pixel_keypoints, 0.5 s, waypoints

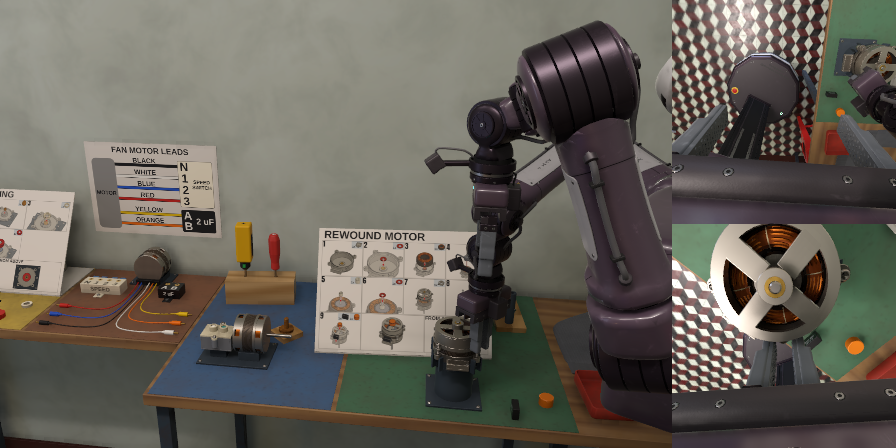R 289 242 1241, -1 94 34, 79 -20 58, 15. L 234 46 977, 0 94 34, 19 -34 92, 110. Base. Camera 1606, 0 -94 -35

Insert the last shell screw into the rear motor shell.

R654559493642644494654637493 L653433499 B500500500
